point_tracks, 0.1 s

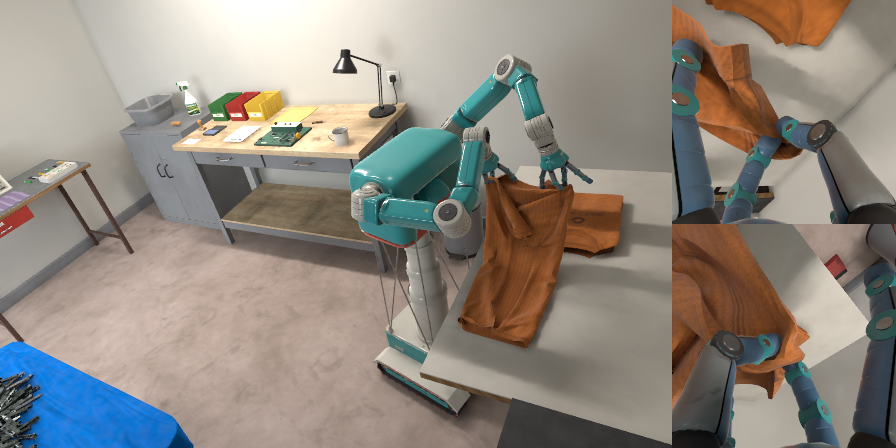R 543 -159 1682, 46 53 71, 35 -84 41, 0, tips 0 -11 121, 75 0 122, 0 2 124, -75 0 122. L 736 -127 1559, 51 80 31, 64 -59 48, 0, tips 0 1 123, 76 0 122, 0 -12 122, -83 0 119. Base. Camera 2000, -23 -81 -54
0: (482.7, 155.5, 1.597)
1: (490.4, 179.7, 1.678)
2: (491.7, 175.0, 1.686)
3: (0.000, -0.011, 0.121)
4: (0.075, 0.000, 0.122)
5: (0.000, 0.002, 0.124)
6: (-0.075, 0.000, 0.122)
10: (549.4, 152.1, 1.522)
11: (564.5, 182.0, 1.564)
12: (562.0, 185.5, 1.554)
13: (0.000, 0.001, 0.123)
14: (0.076, 0.000, 0.122)
15: (0.000, -0.012, 0.122)
16: (-0.083, 0.000, 0.119)
base: (0.000, 0.000, 0.000)

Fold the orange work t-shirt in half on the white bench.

0: (480.7, 157.4, 1.582)
1: (488.5, 181.4, 1.663)
2: (489.9, 176.7, 1.671)
3: (0.000, 0.016, 0.100)
4: (0.076, 0.000, 0.122)
5: (0.000, -0.037, 0.082)
10: (548.0, 153.7, 1.511)
11: (563.5, 184.2, 1.550)
12: (560.8, 187.6, 1.540)
13: (0.000, -0.026, 0.098)
14: (0.077, 0.000, 0.122)
15: (0.000, 0.026, 0.088)
16: (-0.085, 0.000, 0.117)
